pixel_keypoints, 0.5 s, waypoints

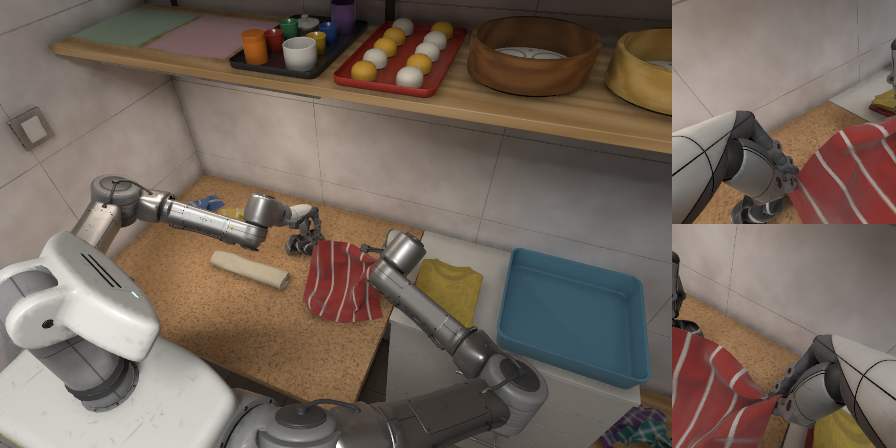R 137 98 1144, -16 59 79, 29 -74 61, 0, tips 17 41 135, 26 51 135, 4 48 134, -11 47 60. L -58 40 1211, 31 72 62, -50 68 -54, 0, tips 17 -41 134, 26 -51 135, 8 -52 135, -11 -47 60. Base. Camera 1806, -5 -72 -69

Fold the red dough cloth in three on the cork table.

R554512452540555456543547456t502519493i497493497m501494497r500499500 L455467439471516447474509447t502481493i497509496m498509495r500501500 B500500500
